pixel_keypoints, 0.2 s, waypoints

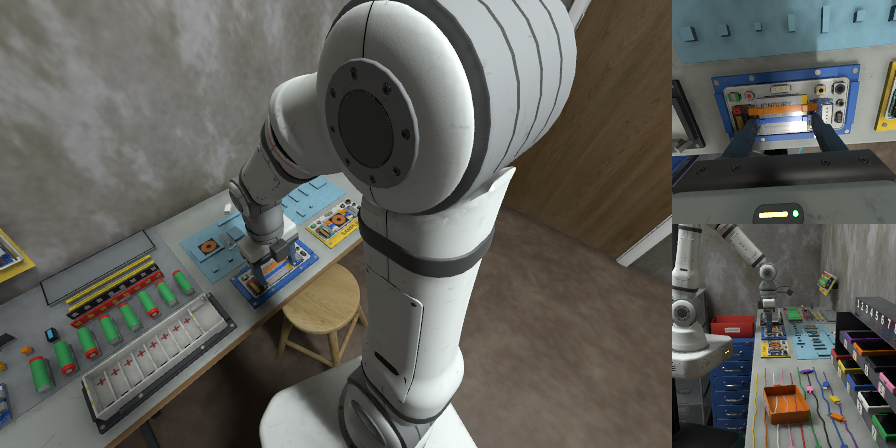R -133 99 635, 0 68 73, 70 -52 49, 73. Camera 557, 0 -68 -73

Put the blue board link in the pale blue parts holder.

R431512501425582504455548498
